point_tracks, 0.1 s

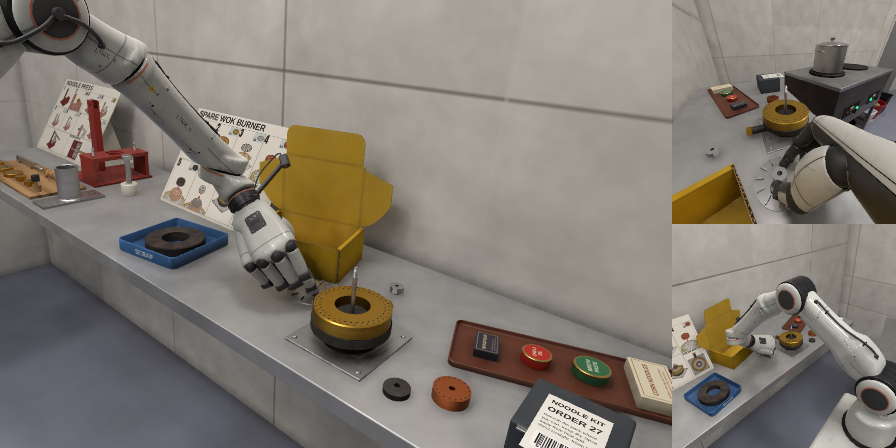R -53 116 964, 49 75 44, 24 37 -90, 8, tips 21 47 176, 22 90 178, 9 61 100, -14 57 89, -30 57 80. Camera 1285, 7 -93 -36
0: (276.3, 236.5, 0.911)
1: (307.2, 277.5, 0.976)
2: (309.9, 284.0, 0.951)
3: (0.021, 0.047, 0.176)
4: (0.022, 0.090, 0.178)
5: (0.009, 0.061, 0.100)
6: (-0.014, 0.057, 0.089)
7: (-0.030, 0.057, 0.080)

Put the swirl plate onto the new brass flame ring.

0: (277.3, 222.5, 0.900)
1: (308.6, 265.5, 0.963)
2: (310.8, 270.0, 0.945)
3: (0.023, 0.060, 0.172)
4: (0.024, 0.077, 0.174)
5: (0.009, 0.061, 0.096)
6: (-0.014, 0.057, 0.085)
7: (-0.029, 0.057, 0.077)
